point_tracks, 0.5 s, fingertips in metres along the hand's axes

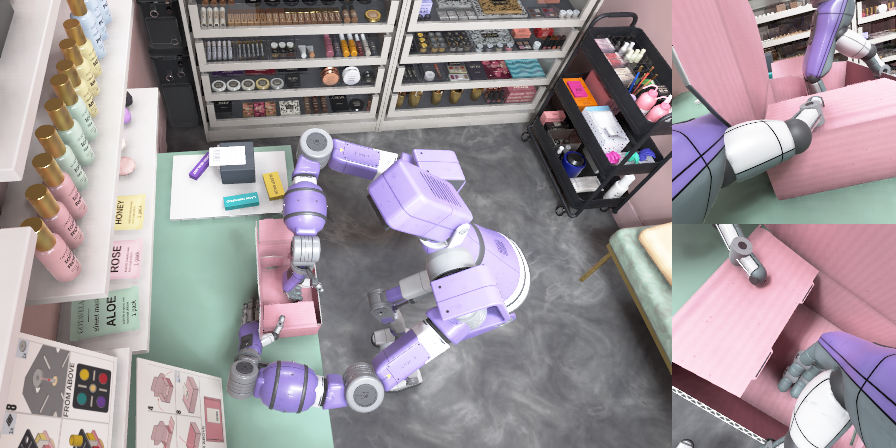R -80 200 1444, 46 46 76, -88 34 33, 55, tips 15 9 124, 21 78 125, 4 80 124, -12 79 122. L -194 312 1388, 22 23 95, 28 91 -29, 59, tips 85 -74 76, 26 -144 97, 4 -153 102, -17 -142 101. Base. Camera 2180, 8 -53 -84
0: (285.5, 276.4, 1.352)
1: (318.7, 288.1, 1.431)
2: (296.5, 295.5, 1.456)
3 thumb: (0.015, 0.009, 0.124)
4 index: (0.021, 0.078, 0.125)
5 middle: (0.004, 0.080, 0.124)
6 ring: (-0.012, 0.079, 0.122)
10: (249.1, 333.9, 1.274)
11: (269.2, 348.7, 1.376)
12: (262.3, 320.8, 1.399)
13 thumb: (0.085, -0.074, 0.076)
14 index: (0.026, -0.144, 0.097)
15 middle: (0.004, -0.153, 0.102)
16 ring: (-0.017, -0.142, 0.101)
base: (0.000, 0.000, 0.000)

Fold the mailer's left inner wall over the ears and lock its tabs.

0: (285.7, 277.2, 1.356)
1: (319.6, 288.4, 1.434)
2: (296.8, 296.3, 1.460)
3 thumb: (0.015, 0.010, 0.124)
4 index: (0.021, 0.081, 0.125)
5 middle: (0.004, 0.085, 0.125)
6 ring: (-0.012, 0.078, 0.122)
10: (249.5, 333.5, 1.278)
11: (269.8, 352.3, 1.377)
12: (261.8, 318.5, 1.406)
13 thumb: (0.090, -0.056, 0.090)
14 index: (0.028, -0.142, 0.098)
16 ring: (-0.017, -0.143, 0.100)
